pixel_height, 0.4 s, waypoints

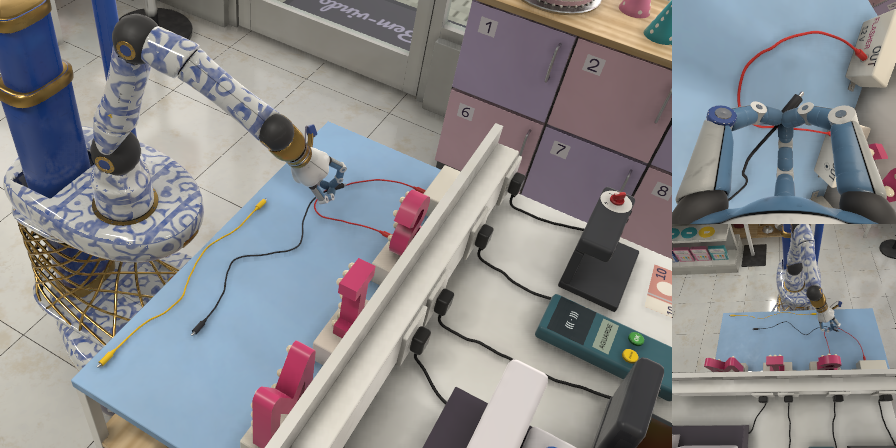R 82 1156 1207, 52 82 24, 73 -27 -63, 1, tips 0 -10 133, 6 2 130, -6 6 134. Base. Camera 1225, 6 72 69, 100 -8 0

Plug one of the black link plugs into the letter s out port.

R336207070499553497499t500509494i491496493m514490487 B500500500
